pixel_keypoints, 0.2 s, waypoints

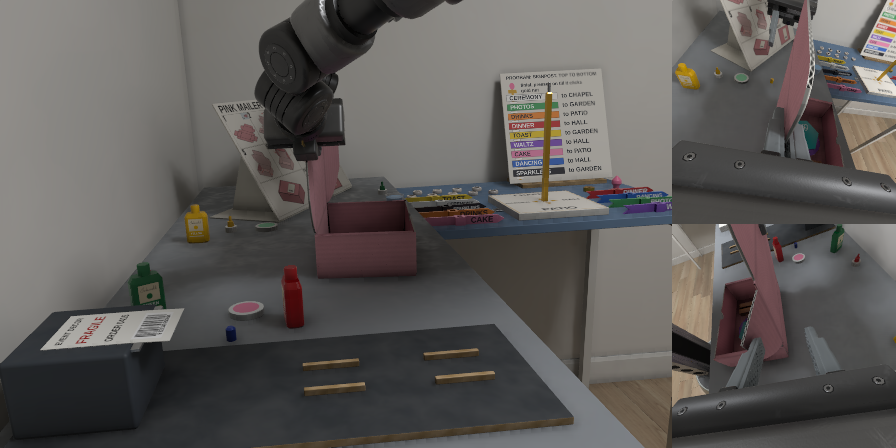R -40 -156 1134, 0 76 -65, -100 5 5, 50. L -37 -120 905, 7 18 98, 100 -4 -6, 3. Base. Camera 305, -5 -97 -25

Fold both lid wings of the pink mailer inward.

R487325483506380481467384482 L466347501481387501470388500 B500500500
